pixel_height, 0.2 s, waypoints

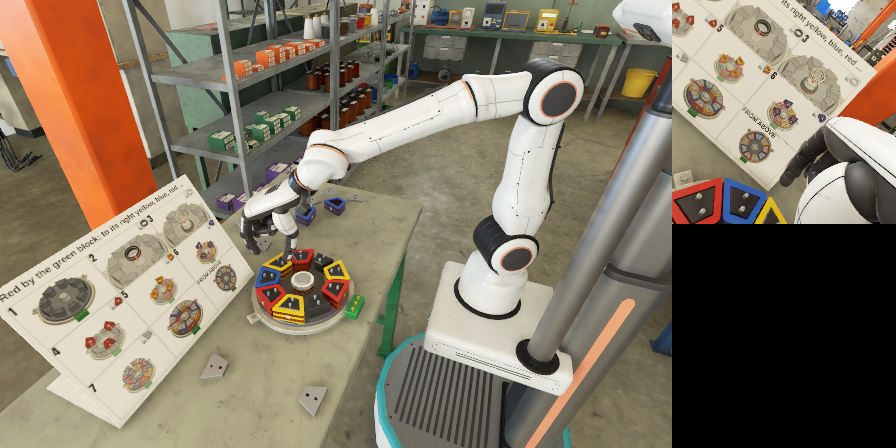R -153 556 669, -1 100 1, -97 -2 26, 36, tips 21 27 177, 22 106 178, 9 63 91, -15 60 80, -31 59 73. Base. Camera 660, 0 58 81, 100 0 0

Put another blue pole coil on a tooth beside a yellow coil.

R278234108500502500511t500492500i500507500m500500509r500497510l500499506 B500500500
